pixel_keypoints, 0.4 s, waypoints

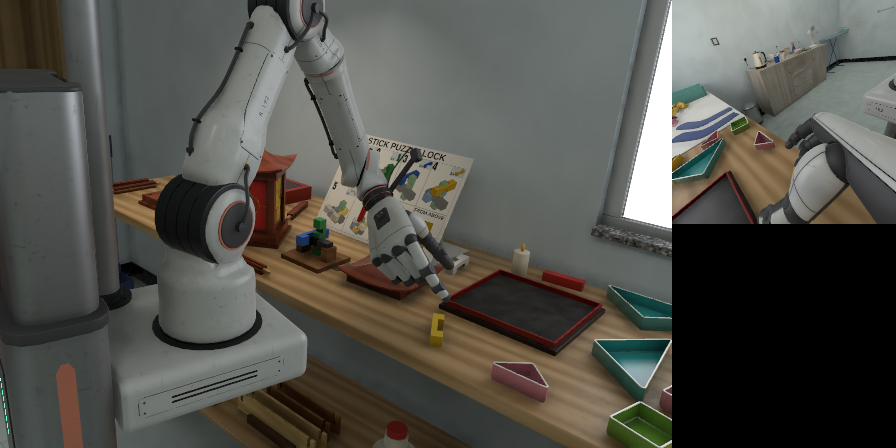R 211 103 1158, 68 72 11, -23 36 -91, 78, tips 21 -2 176, 21 134 178, 9 62 105, -14 57 93, -30 56 84. Base. Camera 585, 5 -94 -33

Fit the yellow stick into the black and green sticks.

R560560512600612512597646506t500500500i500500500m500500500r500500499l500500500 B500500500
